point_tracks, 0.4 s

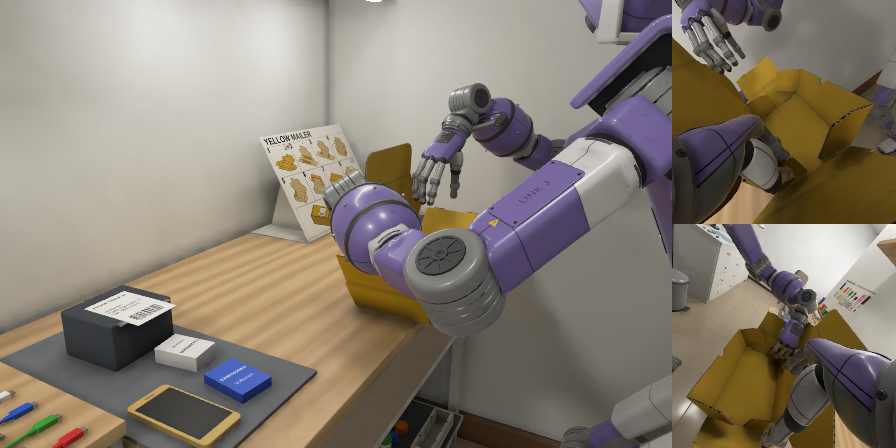R 221 -59 1100, -5 97 24, -67 15 -73, 89, tips 14 -6 124, 21 98 126, 4 98 125, -12 99 122. L 86 121 970, -1 96 29, -52 25 -82, 0, tips 15 -40 123, 22 -51 125, 5 -51 123, -13 -51 121. Base. Camera 1214, 0 -96 -28
0: (446.3, 137.1, 1.071)
1: (453.7, 192.0, 1.139)
2: (426.4, 197.7, 1.060)
3: (0.014, -0.006, 0.124)
4: (0.021, 0.098, 0.126)
5: (0.004, 0.098, 0.125)
6: (-0.012, 0.099, 0.122)
10: (384.1, 226.7, 0.935)
11: (379.2, 290.4, 0.962)
12: (384.0, 286.6, 0.978)
13: (0.015, -0.040, 0.123)
14: (0.022, -0.051, 0.125)
15: (0.005, -0.051, 0.123)
16: (-0.013, -0.051, 0.121)
base: (0.000, 0.000, 0.000)

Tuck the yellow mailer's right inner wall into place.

0: (458.0, 139.2, 1.147)
1: (465.5, 191.5, 1.210)
2: (436.6, 194.8, 1.139)
6: (-0.012, 0.099, 0.121)
10: (382.2, 232.7, 0.939)
11: (377.8, 296.3, 0.965)
12: (382.6, 292.5, 0.981)
13: (0.020, -0.074, 0.103)
14: (0.019, -0.030, 0.114)
15: (0.005, -0.043, 0.119)
16: (-0.012, -0.048, 0.120)
